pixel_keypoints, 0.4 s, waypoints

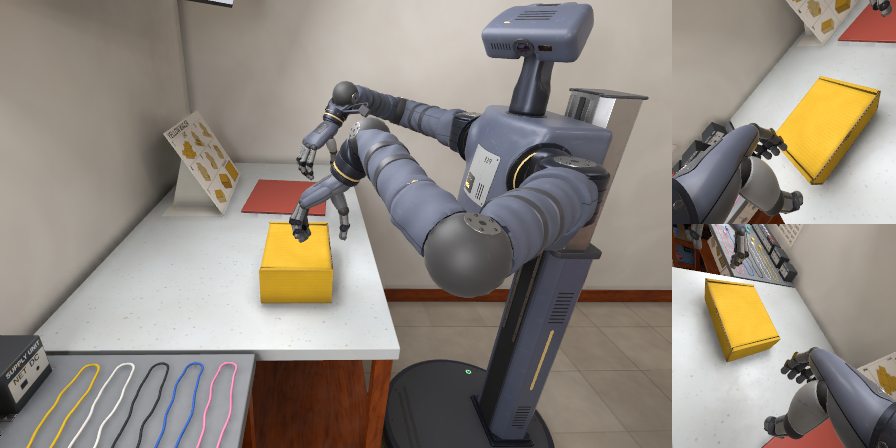R -41 -150 1091, 2 88 48, -78 31 -54, 64, tips 15 6 125, 21 86 125, 4 85 126, -13 86 122, -28 88 110. L -24 18 786, 7 91 40, 96 5 -26, 62, tips 15 -8 124, 21 -85 125, 4 -85 125, -13 -86 122, -27 -88 109. Base. Camera 1326, 4 -90 -43

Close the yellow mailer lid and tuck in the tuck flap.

R483358499495416498474425502t500502500i500500500m500499500l500500500 L487442367510542361471531385t500500500i500500500m500500500r500500500l500500500 B500500500
